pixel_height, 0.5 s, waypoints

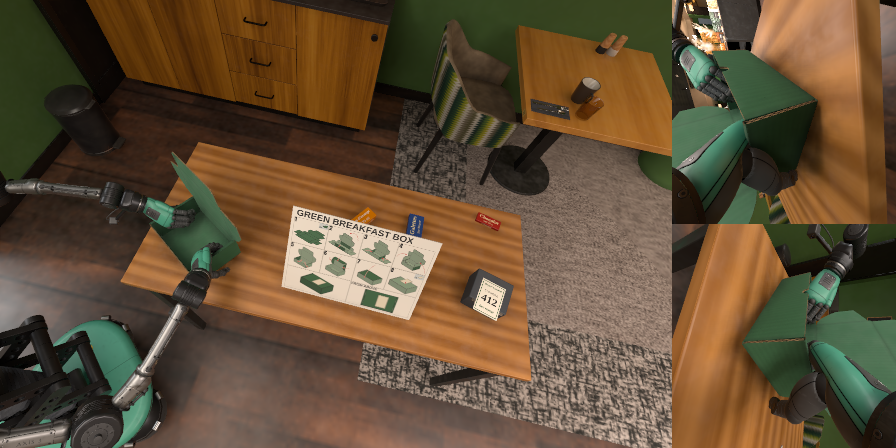R -272 1008 400, 49 77 41, -65 2 76, 40, tips 15 19 124, 21 75 125, 4 75 125, -12 75 121, -28 77 109. L -427 1037 587, 50 64 58, -68 -13 72, 28, tips 15 -24 125, 21 -67 126, 4 -68 126, -12 -68 122, -27 -70 109. Base. Camera 1065, 8 87 48, 100 -9 0

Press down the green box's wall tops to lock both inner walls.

R224263034490493512501t500500500i500500500m500500500r500500500l500500500 L186214014504500497498t500497499i500500499m499500500r500499500l500500500 B500500500
